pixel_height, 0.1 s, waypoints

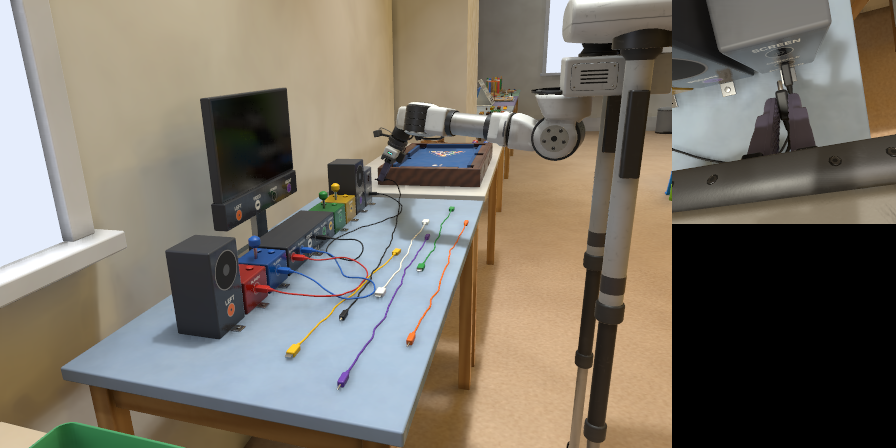R 146 394 1847, -40 90 15, 34 0 94, 11. Base. Camera 500, -2 29 96, 100 6 0

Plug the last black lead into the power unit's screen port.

R378175107500501500489 B500501500
